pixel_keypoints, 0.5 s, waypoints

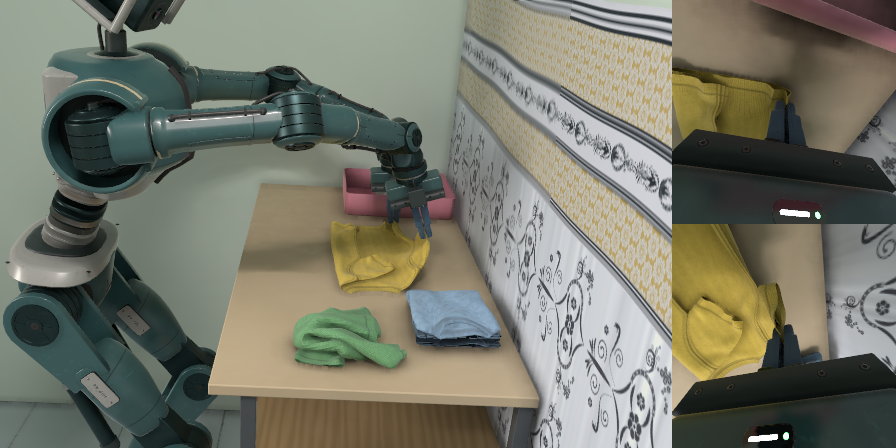R 184 15 1481, 26 87 41, 96 -25 -9, 3. L 138 -16 1720, 1 93 37, 100 -2 4, 2. Base. Camera 646, 6 -93 -37

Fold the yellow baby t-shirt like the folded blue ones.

R550426496561505495570502495 L543412498552482497545484498 B500500500
